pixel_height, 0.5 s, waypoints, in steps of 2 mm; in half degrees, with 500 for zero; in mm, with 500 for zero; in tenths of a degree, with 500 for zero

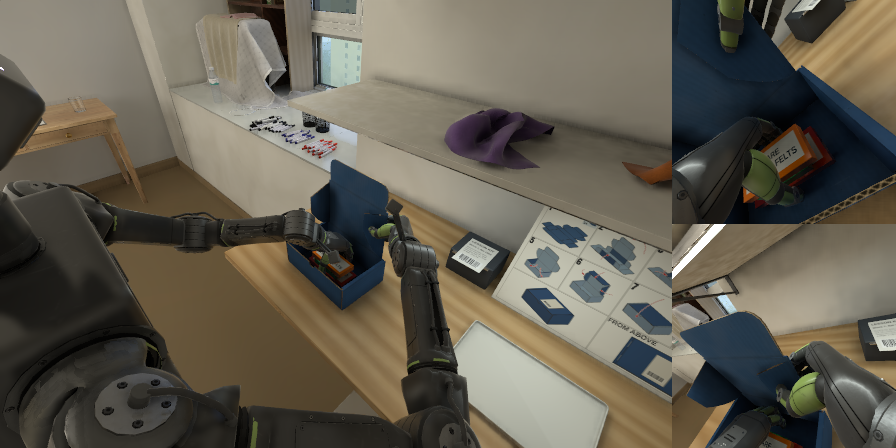R 98 485 612, -61 49 63, 72 -1 70, 6, tips 14 41 120, 20 60 123, 4 63 123, -12 64 122, -27 66 109. L 2 631 618, -4 100 6, -76 1 -65, 77, tips 14 -2 125, 20 -93 126, 4 -94 126, -13 -96 122, -28 -96 107. Base. Camera 1518, 0 61 79, 100 -1 0

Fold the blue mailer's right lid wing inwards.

R372225517501515502494t503516494i500487496m501492499r500494500l500495500 L333268439500500501505t501502500i501497500m500498500r500500500l500499499 B500500500
